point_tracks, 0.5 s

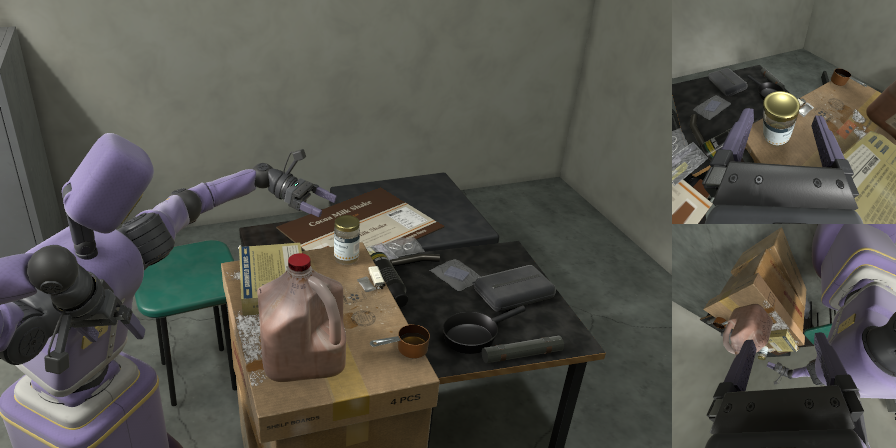R -339 166 1076, 22 59 77, -97 9 21, 68. L -29 -47 1720, 87 42 -26, -45 47 -76, 68. Camera 1622, 1 -84 -53
0: (74.3, 290.8, 0.983)
1: (140.2, 329.7, 1.067)
2: (88.0, 333.0, 1.085)
10: (281.4, 184.0, 1.751)
11: (314.6, 212.0, 1.687)
12: (331.3, 195.7, 1.753)

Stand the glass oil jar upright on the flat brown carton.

done
